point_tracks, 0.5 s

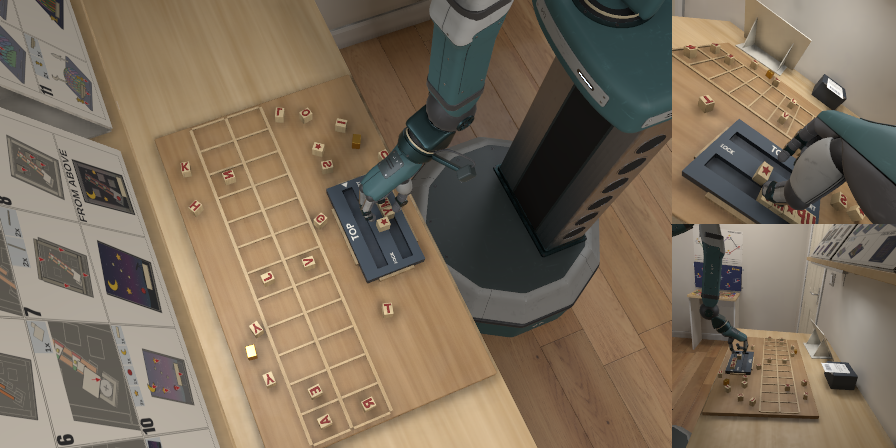R 83 -22 1237, 4 52 85, -93 33 -16, 18, tips 15 23 124, 15 70 126, 6 44 74. Base. Camera 1206, 2 -39 -92
0: (384.3, 169.8, 1.134)
1: (393.1, 206.5, 1.240)
2: (372.7, 213.8, 1.233)
3: (0.015, 0.023, 0.124)
4: (0.015, 0.070, 0.126)
5: (0.006, 0.044, 0.074)
base: (0.000, 0.000, 0.000)

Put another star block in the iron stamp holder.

0: (384.2, 175.7, 1.137)
1: (393.4, 212.2, 1.242)
2: (372.4, 219.8, 1.236)
3: (0.016, 0.022, 0.124)
